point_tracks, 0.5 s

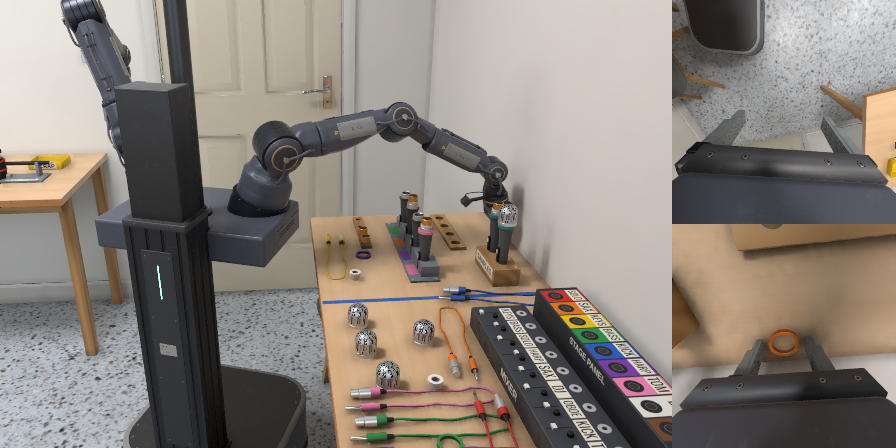R 486 48 1759, 19 90 39, -9 -38 92, 58. L -680 -314 1919, 0 92 38, -96 -10 24, 110. Base. Camera 734, 0 -92 -38
0: (495.2, 202.4, 1.712)
1: (503.2, 244.7, 1.723)
2: (494.2, 234.0, 1.795)
10: (120.0, 88.6, 1.873)
11: (107.6, 124.8, 1.934)
12: (142.8, 127.3, 1.903)
base: (0.000, 0.000, 0.000)

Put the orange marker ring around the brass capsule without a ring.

0: (495.1, 202.4, 1.712)
1: (501.5, 242.8, 1.736)
2: (495.6, 235.8, 1.783)
10: (120.0, 88.6, 1.873)
11: (107.7, 124.8, 1.935)
12: (142.9, 127.3, 1.903)
